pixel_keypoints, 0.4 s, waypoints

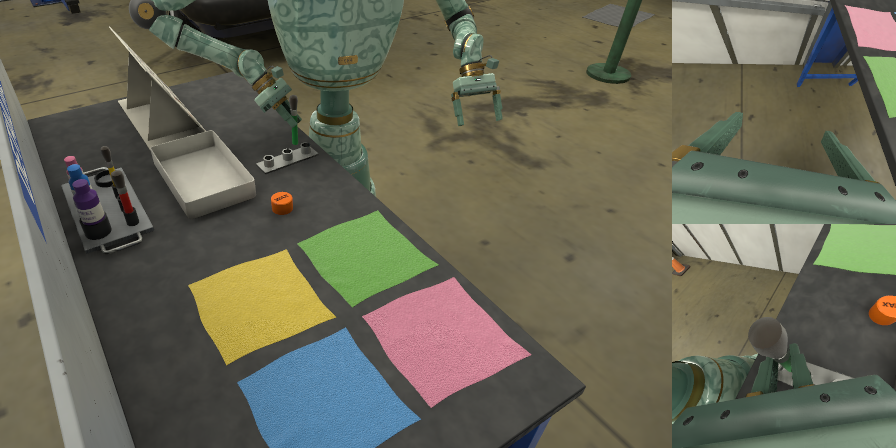R -122 -305 1521, 63 74 23, -43 58 -69, 17. L 414 -302 1478, 17 99 3, -96 17 -20, 110. Base. Camera 885, 0 -76 -65

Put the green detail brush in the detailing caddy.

R388297453413352434404357442 L635280500
